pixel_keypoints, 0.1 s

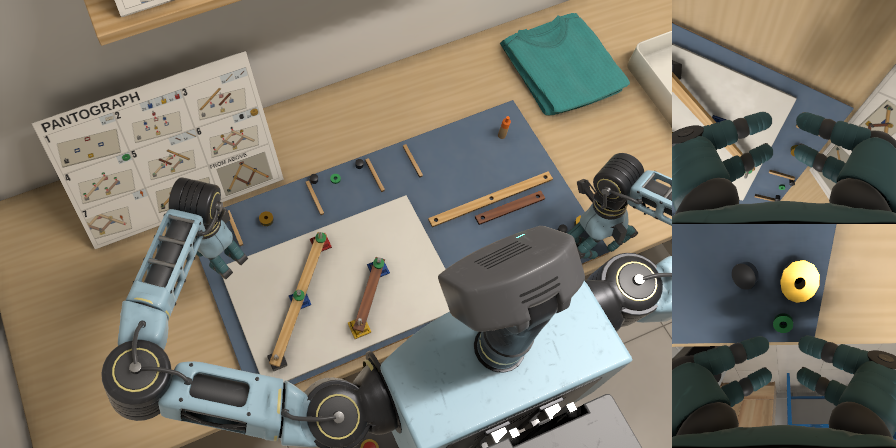R 522 51 1510, 9 60 79, 93 -34 16, 25, tips 19 -21 109, 19 21 109, -19 20 109, -19 -20 109. L -225 59 1402, 0 43 90, -73 -62 30, 20, tips 19 18 109, 19 -18 109, -19 -19 109, -19 18 109. Base. Camera 2242, -1 -44 -90

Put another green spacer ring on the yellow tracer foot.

R764488513742548512763535512t500500500i500500500m500499500r500501500 L369504500373536499386554501t500500500i500500500m500500500r500500500 B500500500
